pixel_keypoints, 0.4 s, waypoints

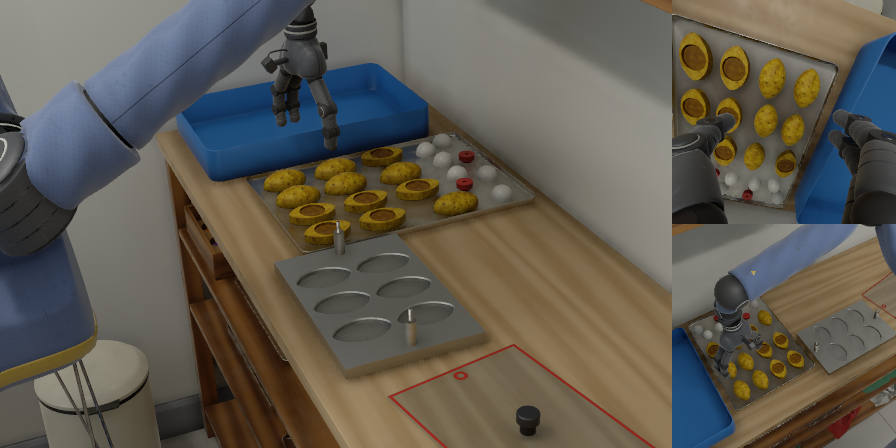R -52 -183 2099, 6 88 47, -55 -37 75, 129, tips 0 -77 177, 15 74 178, -15 74 178. Base. Camera 958, -6 -88 -47

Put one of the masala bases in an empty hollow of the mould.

R480278494505382500464355488t500511500i500482500m500482500 B500501500
